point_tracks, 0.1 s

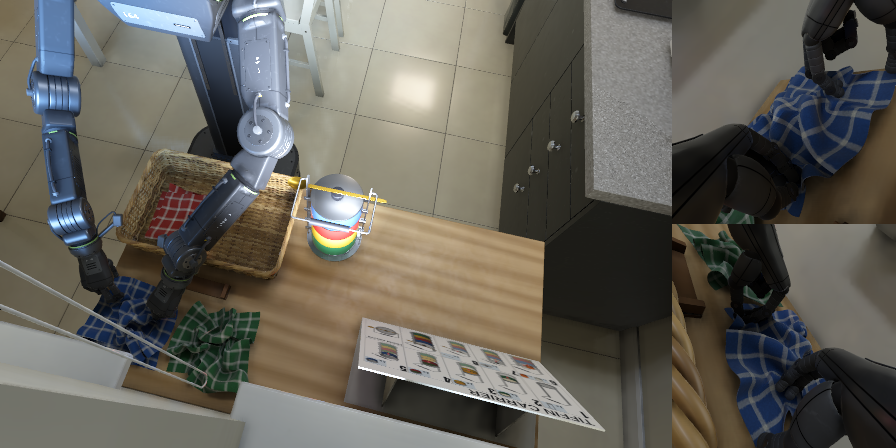R -518 143 1067, -3 46 89, 32 85 -43, 41, tips 12 13 104, 20 66 105, 5 66 105, -8 34 55, -18 33 50. L -393 193 1059, -7 45 89, 61 -69 40, 0, tips 13 -36 102, 20 -47 104, 5 -47 104, -8 -35 47, -18 -35 43. Base. Camera 1069, 4 -42 -91
0: (92.8, 264.4, 0.960)
1: (114.0, 272.0, 1.080)
2: (116.9, 295.5, 1.054)
3: (0.012, 0.013, 0.104)
4: (0.020, 0.066, 0.105)
5: (0.005, 0.066, 0.105)
6: (-0.008, 0.034, 0.055)
7: (-0.018, 0.033, 0.050)
10: (152.5, 289.2, 0.952)
11: (170.4, 302.3, 1.063)
12: (164.0, 308.8, 1.055)
13: (0.013, -0.036, 0.102)
14: (0.020, -0.047, 0.104)
15: (0.005, -0.047, 0.104)
16: (-0.008, -0.035, 0.047)
17: (-0.018, -0.035, 0.043)
base: (0.000, 0.000, 0.000)

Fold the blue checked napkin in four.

0: (93.0, 265.3, 0.959)
1: (113.9, 271.9, 1.080)
2: (117.4, 297.2, 1.052)
3: (0.013, 0.011, 0.104)
4: (0.020, 0.069, 0.105)
5: (0.005, 0.069, 0.105)
10: (152.5, 289.2, 0.952)
11: (170.5, 302.3, 1.063)
12: (164.1, 308.8, 1.055)
13: (0.013, -0.040, 0.101)
14: (0.019, -0.045, 0.104)
15: (0.005, -0.045, 0.103)
16: (-0.009, -0.036, 0.046)
17: (-0.018, -0.034, 0.044)
